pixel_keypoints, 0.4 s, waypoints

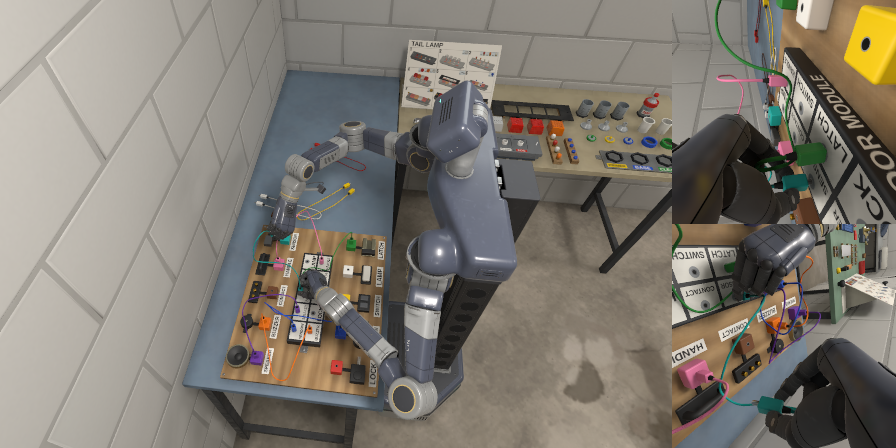R -197 31 1358, -59 47 66, 19 87 -46, 3, tips 16 33 124, 16 58 126, 7 45 63, -10 43 56, -22 41 51. L -111 213 1384, -71 29 64, -16 82 -55, 2, tips 13 -34 124, 16 -56 126, 7 -45 63, -10 -43 56, -22 -41 51. Base. Camera 1289, 0 -61 -79

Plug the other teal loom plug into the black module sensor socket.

R457486500438510498438516501t500508498i501492497m500500500r500500500l501499501 L491591505465604506466599502t504475490i505526488m500500500r500500500l501501501 B500500500
